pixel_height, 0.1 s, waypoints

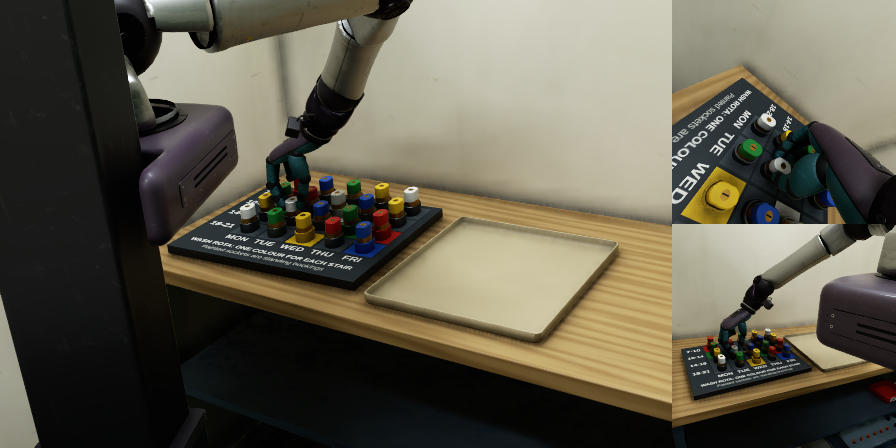R -129 568 1476, 0 100 0, -84 0 54, 16, tips 15 30 125, 24 62 125, 6 62 125, -10 43 56, -22 42 51. Camera 629, -3 39 92, 100 9 0

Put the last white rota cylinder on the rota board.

R291199063500499500501t500499500i500502500m500502500r500500500l500500500
